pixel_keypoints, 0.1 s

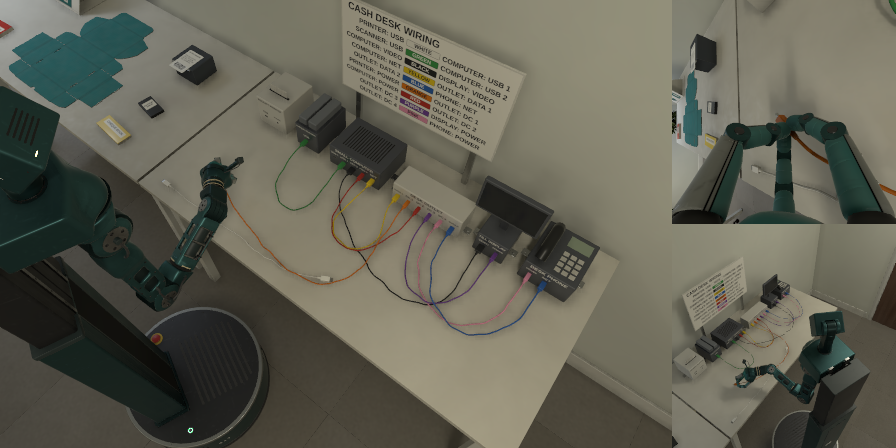R -368 -167 1537, -7 -27 96, 9 96 27, 1, tips 0 0 146, 11 6 152, -12 7 151. Base. Camera 1292, -3 -53 -85

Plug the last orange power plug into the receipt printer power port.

R383425517391408515392423516t500506496i476486483m523487484 B500500500
